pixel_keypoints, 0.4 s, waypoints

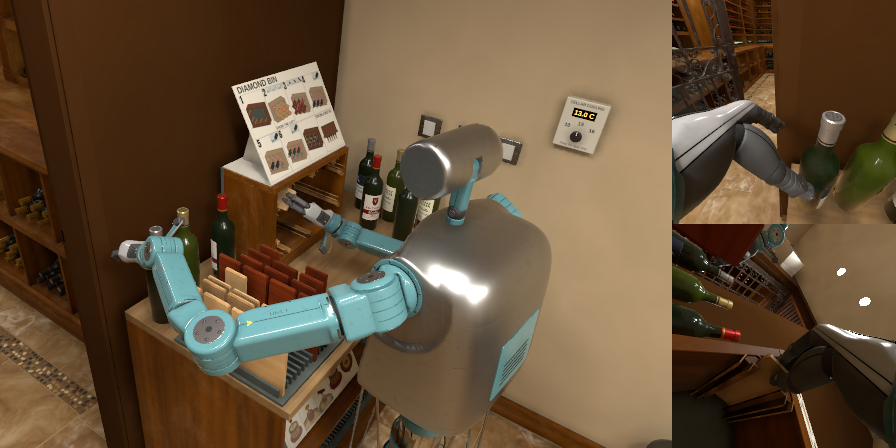R -144 -73 1577, -81 -49 31, -21 -24 -95, 3, tips 16 37 125, 22 55 126, 4 56 125. L -477 86 1301, -3 29 96, 99 16 -1, 96, tips 16 9 124, 21 -100 126, 4 -103 126. Base. Camera 1053, 10 -85 -52

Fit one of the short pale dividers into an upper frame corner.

R481490503450463501449460506t500499500i500501500m500501500 L294532500334555500286544500t500501501i500498499m500500500 B500500500
